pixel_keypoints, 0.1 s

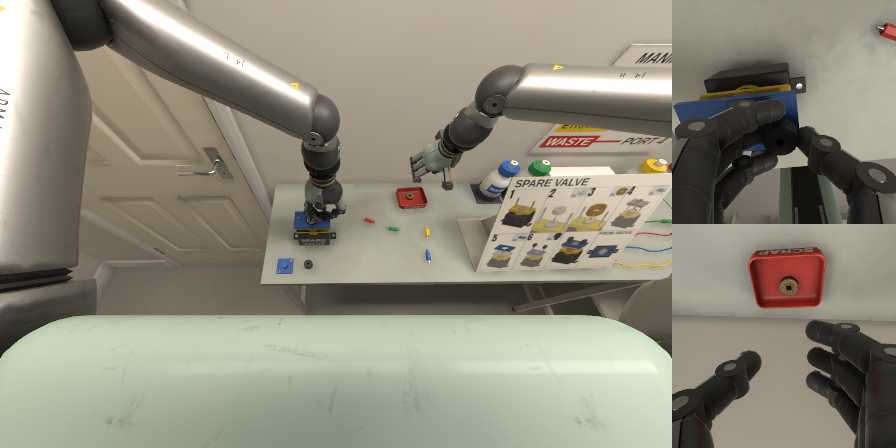R 275 -159 678, 3 15 99, -99 11 1, 35, tips 0 -27 145, 23 25 146, 0 26 147, -23 25 146. L -30 -29 637, -1 50 87, 98 17 -9, 21, tips 0 17 144, 23 -9 144, 0 -21 147, -23 -11 144. Base. Head 0 60. Camera 679, 0 -50 -87

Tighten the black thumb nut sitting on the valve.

R607393499598419499580422500t500500500i500500500m500500500r500500500 L486444500491487497484481504t500492497i500498501m500510497r500498501 B500500500 E499499
